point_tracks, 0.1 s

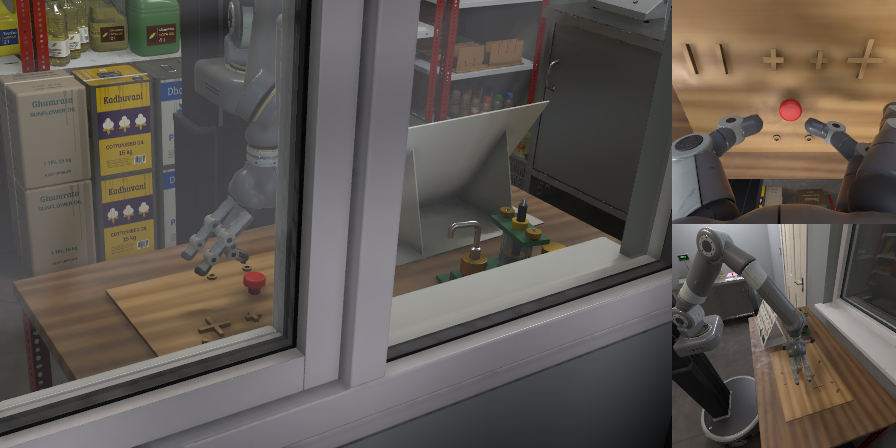R -128 52 1598, -5 90 42, -87 17 -47, 53, tips 0 -39 162, 30 125 157, 0 37 164, -30 125 157. Base. Camera 1641, 6 -90 -43
0: (262.9, 189.7, 1.547)
1: (280.3, 249.1, 1.615)
2: (242.4, 256.9, 1.581)
3: (0.000, -0.039, 0.162)
4: (0.030, 0.125, 0.157)
5: (0.000, 0.037, 0.164)
6: (-0.030, 0.125, 0.157)
base: (0.000, 0.000, 0.000)

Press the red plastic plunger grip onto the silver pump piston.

0: (254.8, 197.9, 1.552)
1: (272.9, 257.0, 1.619)
2: (234.2, 264.3, 1.586)
4: (0.030, 0.124, 0.157)
5: (0.000, 0.038, 0.165)
